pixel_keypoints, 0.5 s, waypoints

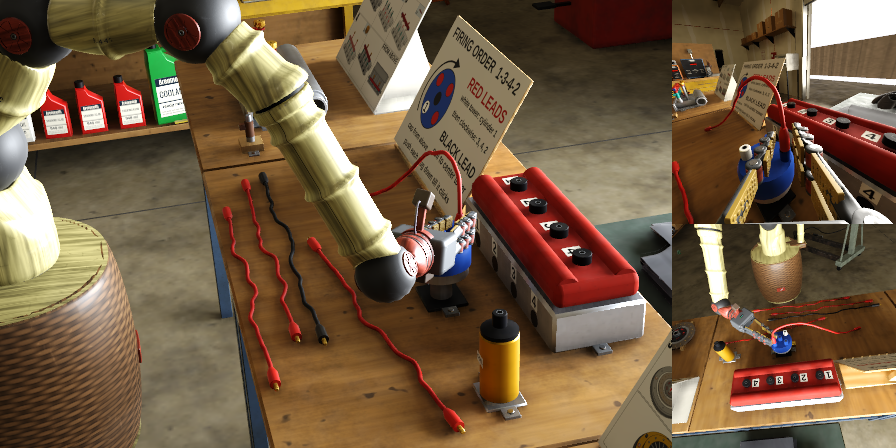R 189 3 1686, 44 -23 87, 90 17 -41, 27. Camera 951, -6 -88 -47

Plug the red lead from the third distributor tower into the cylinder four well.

R568532469583503473610508472
